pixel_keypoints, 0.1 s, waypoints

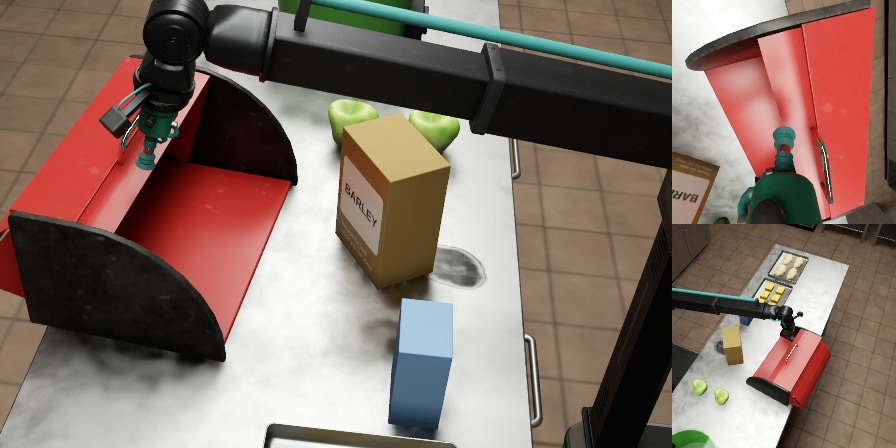R -232 -73 1146, -30 74 60, -93 -36 -3, 40. Camera 911, 6 -76 -65

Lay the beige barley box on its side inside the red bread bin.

R362274525357414514312386514
